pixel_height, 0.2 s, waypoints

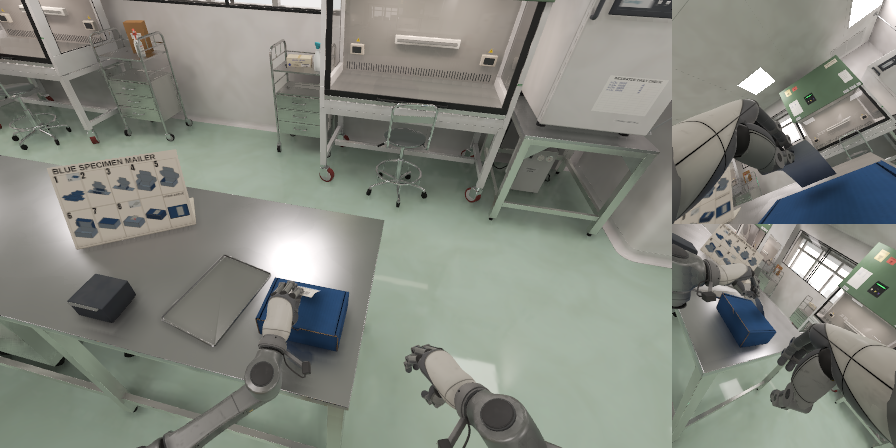R 195 703 296, -9 97 24, -34 -26 90, 40, tips 14 23 134, 25 79 136, 6 78 135, -11 79 131. L -85 726 532, 19 47 86, 1 88 -48, 0, tips 17 -44 134, 24 -55 135, 6 -58 135, -11 -57 130. Base. Camera 894, 2 66 75, 100 -3 0

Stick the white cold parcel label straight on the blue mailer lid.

R418380191500500500501t500500500i500500500m500499499r500500500 L297295160500499500500t495489496i499508497m500504498r500500500 B500500500
